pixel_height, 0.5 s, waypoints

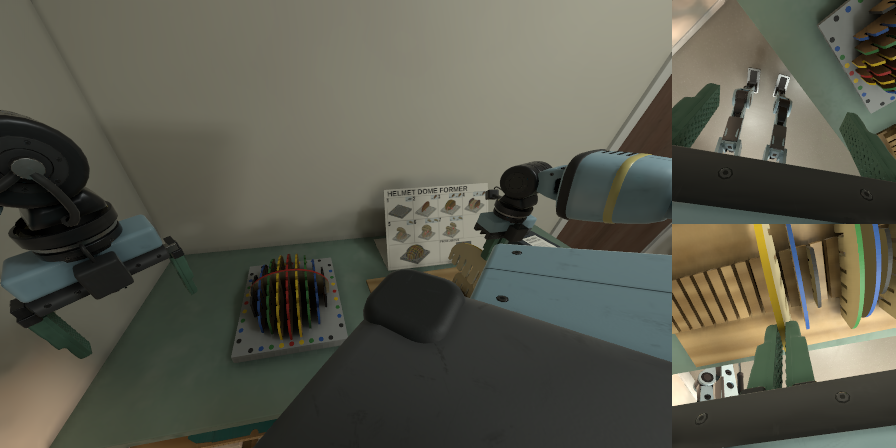R 399 396 438, 0 100 0, 99 0 17, 5. L -261 267 182, 0 100 0, 66 0 75, 110. Base. Head -49 34. Camera 625, 0 56 83, 100 0 0

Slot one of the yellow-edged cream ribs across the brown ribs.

R483234293500496500495 L141311358 B500500500 E500500
